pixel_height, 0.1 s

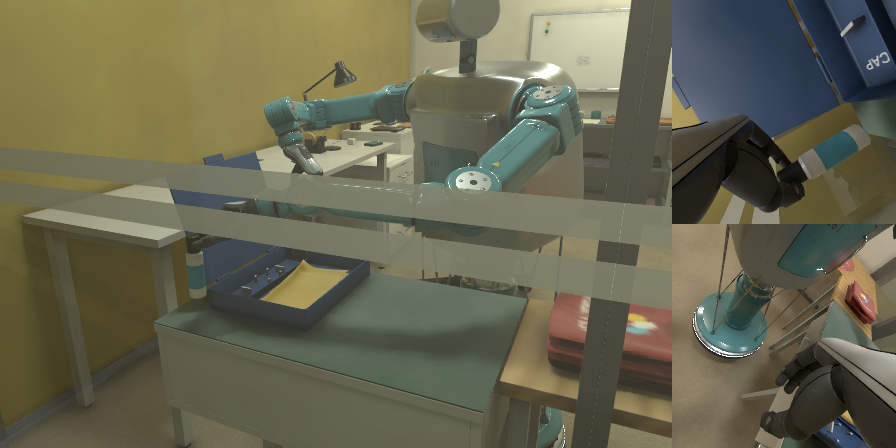R -93 347 1333, -23 97 9, 82 25 -52, 36, tips 15 21 124, 21 71 125, 4 72 125. L -261 313 905, -81 32 -49, 52 0 -86, 10, tips 15 -28 124, 15 -62 125, 6 -44 64. Base. Camera 471, -1 30 95, 100 2 0

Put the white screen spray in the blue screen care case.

R302197124500500500499t500499500i500500500m500501500 L199228178511499493490t501485496i502513496m500500499 B500500500
